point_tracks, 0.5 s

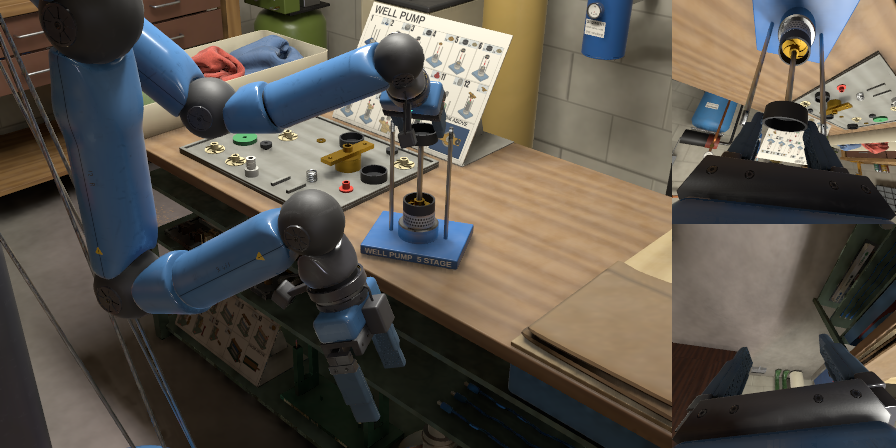R 52 193 1006, 36 87 34, 35 -46 81, 94. L 148 -170 1434, 25 33 91, -94 -15 31, 57. Base. Camera 794, -2 -87 -49
0: (343.2, 299.3, 0.965)
1: (363.0, 413.1, 0.959)
2: (392.5, 354.7, 1.052)
10: (409.5, 91.3, 1.324)
11: (399.5, 122.1, 1.445)
12: (442.7, 127.2, 1.422)
base: (0.000, 0.000, 0.000)

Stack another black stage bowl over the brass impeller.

0: (343.1, 299.4, 0.965)
1: (362.9, 413.2, 0.959)
2: (392.4, 354.8, 1.052)
10: (408.7, 125.9, 1.353)
11: (400.2, 153.4, 1.474)
12: (440.2, 158.6, 1.451)
